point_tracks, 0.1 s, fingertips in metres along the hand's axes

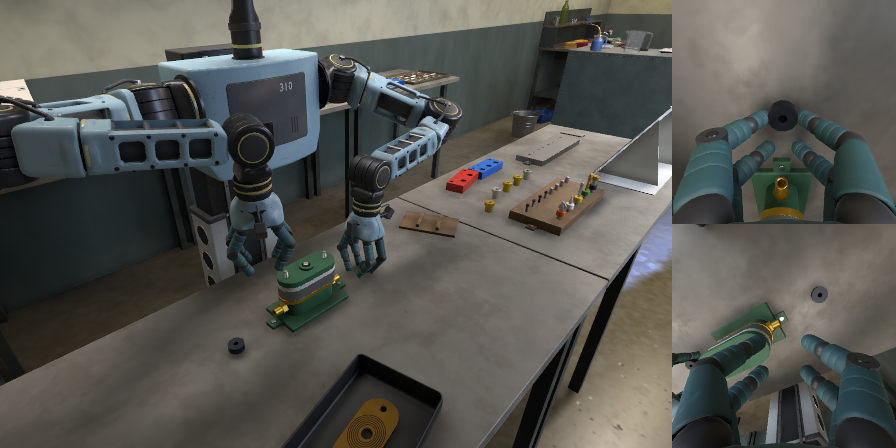R -128 64 710, 1 84 54, -96 15 -22, 34, tips 19 -25 130, 19 25 130, -19 25 130, -19 -25 130. L 55 96 914, -6 90 42, 68 35 -64, 24, tips 19 19 132, 19 -21 132, -19 -17 131, -19 16 131. Base. Camera 554, -2 -87 -49
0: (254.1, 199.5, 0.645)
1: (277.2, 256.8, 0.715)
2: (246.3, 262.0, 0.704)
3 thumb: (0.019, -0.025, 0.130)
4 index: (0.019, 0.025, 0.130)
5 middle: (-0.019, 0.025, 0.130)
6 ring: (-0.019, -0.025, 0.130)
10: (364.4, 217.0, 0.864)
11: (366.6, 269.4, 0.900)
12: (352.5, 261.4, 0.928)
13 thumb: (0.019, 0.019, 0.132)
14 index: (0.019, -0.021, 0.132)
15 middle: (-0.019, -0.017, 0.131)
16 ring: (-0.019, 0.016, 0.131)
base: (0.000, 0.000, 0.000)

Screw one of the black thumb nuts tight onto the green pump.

0: (231.8, 212.0, 0.621)
1: (249.4, 266.7, 0.701)
2: (226.0, 279.7, 0.669)
3 thumb: (0.019, -0.027, 0.131)
4 index: (0.019, 0.027, 0.131)
5 middle: (-0.019, 0.027, 0.131)
6 ring: (-0.019, -0.027, 0.131)
10: (364.4, 217.1, 0.864)
11: (363.8, 267.9, 0.906)
12: (355.2, 263.0, 0.923)
13 thumb: (0.019, 0.000, 0.122)
14 index: (0.019, 0.010, 0.116)
15 middle: (-0.019, 0.009, 0.117)
16 ring: (-0.019, -0.010, 0.116)
